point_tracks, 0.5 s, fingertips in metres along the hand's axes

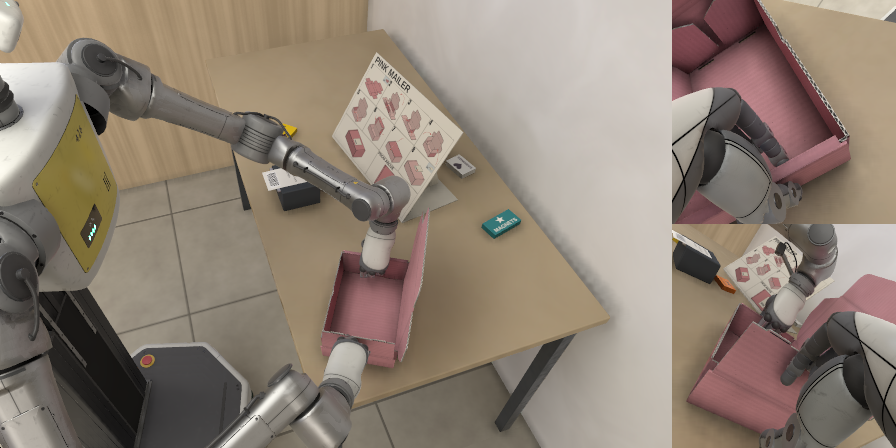R 22 278 1036, 13 33 94, 31 -91 28, 30, tips 13 19 134, 16 83 136, 6 47 80, -11 44 72. L 77 107 1298, -4 36 93, 16 -92 36, 0, tips 17 -38 131, 19 -58 132, 7 -49 67, -11 -47 60. Base. Camera 1884, 0 -66 -75
0: (338.7, 356.8, 0.924)
1: (342.3, 374.4, 1.029)
2: (349.9, 349.8, 1.043)
3 thumb: (0.013, 0.019, 0.134)
4 index: (0.016, 0.083, 0.136)
5 middle: (0.006, 0.047, 0.080)
6 ring: (-0.011, 0.044, 0.072)
10: (370.4, 250.9, 1.186)
11: (366.2, 262.0, 1.302)
12: (365.0, 269.5, 1.294)
13 thumb: (0.017, -0.038, 0.131)
14 index: (0.019, -0.058, 0.132)
15 middle: (0.007, -0.049, 0.067)
16 ring: (-0.011, -0.047, 0.060)
base: (0.000, 0.000, 0.000)

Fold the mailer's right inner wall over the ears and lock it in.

0: (344.5, 339.8, 0.970)
1: (349.2, 350.8, 1.082)
2: (355.2, 327.1, 1.090)
3 thumb: (0.013, 0.018, 0.134)
4 index: (0.017, 0.083, 0.135)
5 middle: (0.007, 0.047, 0.080)
10: (370.6, 251.1, 1.187)
11: (366.1, 262.1, 1.302)
12: (365.0, 269.7, 1.295)
13 thumb: (0.021, -0.075, 0.110)
14 index: (0.022, -0.036, 0.121)
15 middle: (0.007, -0.048, 0.068)
16 ring: (-0.011, -0.047, 0.061)
